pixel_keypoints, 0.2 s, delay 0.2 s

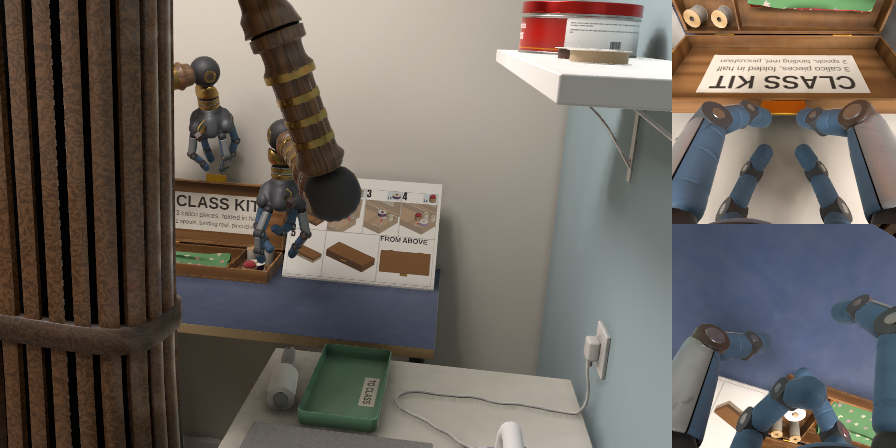R -137 62 1847, -5 97 26, -86 -17 49, 45, tips 0 -33 179, 80 0 179, 0 32 179, 26 0 113. L -349 -182 2161, 1 81 59, -81 36 -47, 46, tips 0 33 179, 33 0 179, 0 -33 179, -33 0 179. Base. Camera 673, 4 -97 -25

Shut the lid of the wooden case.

R446466500456539499433532501i500500500m500500501r500500500 L376358501372417503388408499t500494500i495500500m500506500r506500500 B500500500
